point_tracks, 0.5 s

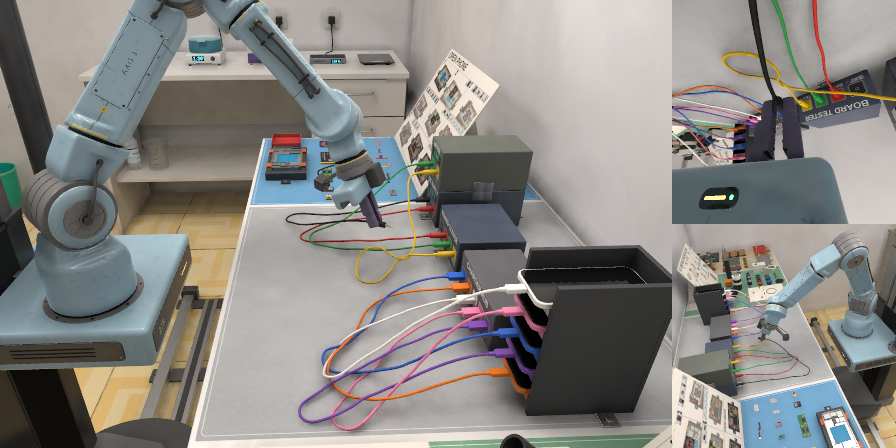R 71 -12 932, 38 88 29, 41 -44 80, 9. Base. Camera 532, 0 -87 -48
0: (349.3, 156.0, 0.897)
1: (371.0, 219.8, 0.920)
2: (376.5, 213.0, 0.943)
base: (0.000, 0.000, 0.000)

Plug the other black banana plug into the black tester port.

0: (374.8, 135.5, 0.909)
1: (399.5, 194.3, 0.949)
2: (399.2, 189.7, 0.967)
